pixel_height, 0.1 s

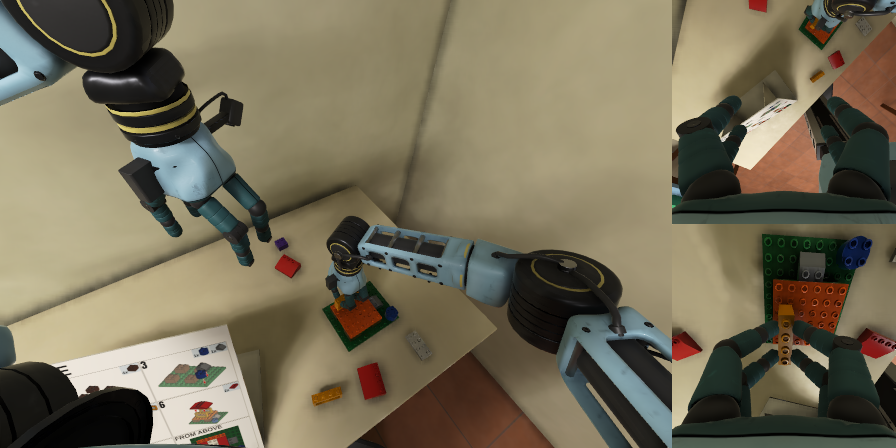R 25 621 314, 0 100 0, 59 0 -81, 10, tips 19 -11 130, 19 15 130, -19 14 130, -19 -12 130. L -143 254 213, 0 100 0, 92 0 -40, 89, tips 19 53 131, 19 -52 131, -19 -52 131, -19 52 131. Base. Head 14 49. Camera 708, 0 75 66, 100 0 0

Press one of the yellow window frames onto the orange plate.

R346294086500500500490t500513494i500475487m500475487r500523488 L217229454500500500500t500500500i500499500m500499500r500501500 B500500500
